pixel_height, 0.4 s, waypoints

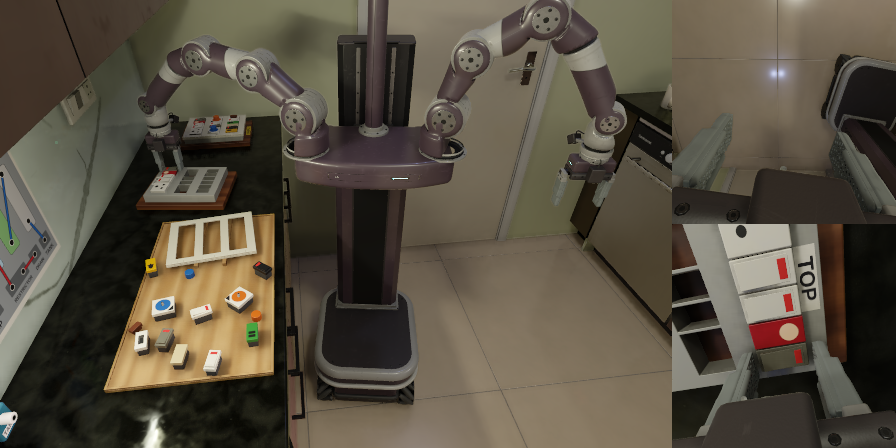R -569 708 1260, 1 100 0, -100 1 2, 53. L 612 632 915, 0 100 0, -100 0 6, 94. Base. Camera 770, -1 61 79, 100 2 0

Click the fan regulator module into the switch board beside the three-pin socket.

R169162082499500500506 L575199138 B500500500
